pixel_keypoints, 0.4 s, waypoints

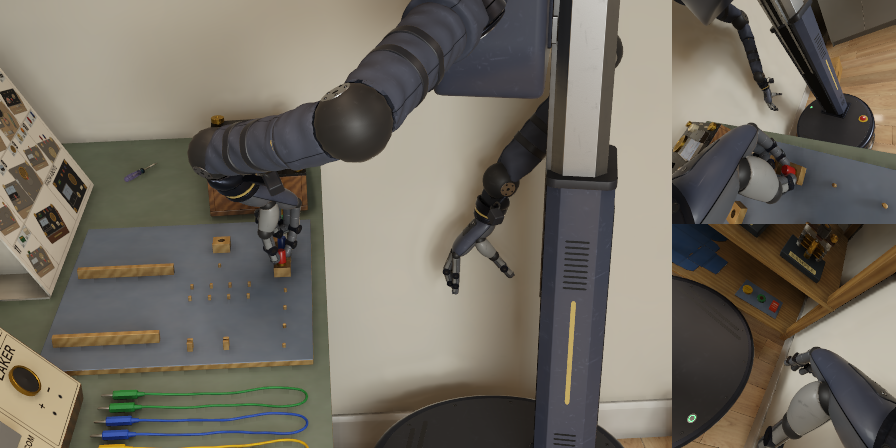R 300 116 2309, 37 86 37, -92 28 27, 96, tips 15 -12 123, 21 106 124, 4 106 125, -13 107 122, -28 104 102. L -85 43 1728, 4 90 43, -67 34 -65, 2, tips 15 -34 124, 16 -60 125, 6 -43 74, -10 -40 66, -21 -39 59. Base. Camera 1658, -4 -90 -44

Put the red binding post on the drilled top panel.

R625508500670571500617593500t500500500i500500500r500500500 L437405496438515497446509495t502483494i503515494m500500495r500500495l501499496 B500500500
